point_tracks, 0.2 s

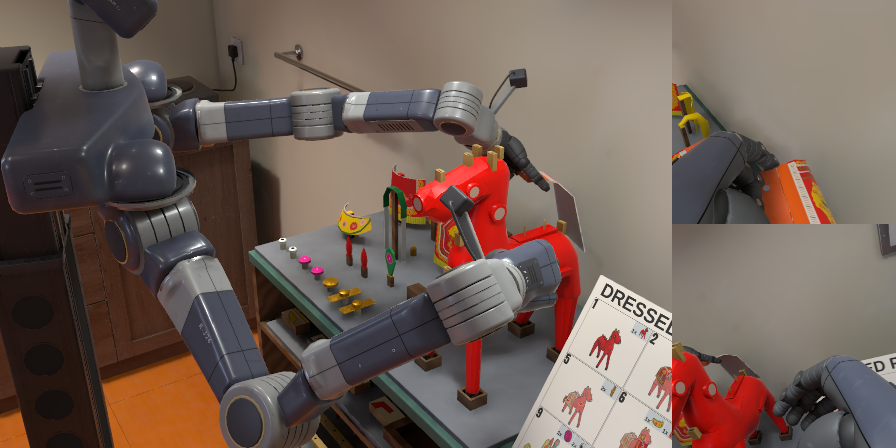R 207 51 1007, -13 9 99, 95 -26 15, 29, tips 15 25 124, 21 69 125, 4 69 125, -12 70 122, -28 72 109. L 347 -78 1390, 71 67 19, 1 26 -97, 48, tips 15 -4 125, 15 -89 125, 6 -45 63, -10 -43 56, -22 -42 51. Base. Camera 832, -4 -90 -44
0: (536.6, 259.5, 0.888)
1: (481.9, 269.3, 1.003)
2: (518.2, 258.8, 1.010)
3: (0.015, 0.025, 0.124)
4: (0.021, 0.069, 0.125)
5: (0.004, 0.069, 0.125)
6: (-0.012, 0.070, 0.122)
7: (-0.028, 0.072, 0.109)
10: (488.1, 129.7, 1.367)
11: (540.2, 182.0, 1.357)
12: (530.2, 174.0, 1.423)
13: (0.015, -0.004, 0.125)
14: (0.015, -0.089, 0.125)
15: (0.006, -0.045, 0.063)
16: (-0.010, -0.043, 0.056)
17: (-0.022, -0.042, 0.051)
base: (0.000, 0.000, 0.000)

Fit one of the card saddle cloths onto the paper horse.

0: (536.8, 259.5, 0.888)
1: (482.1, 269.4, 1.003)
2: (518.4, 258.8, 1.011)
4: (0.021, 0.070, 0.125)
10: (496.8, 129.8, 1.352)
11: (547.6, 183.1, 1.335)
12: (544.6, 176.9, 1.386)
13: (0.016, -0.020, 0.125)
14: (0.016, -0.075, 0.125)
15: (0.006, -0.044, 0.063)
16: (-0.010, -0.044, 0.056)
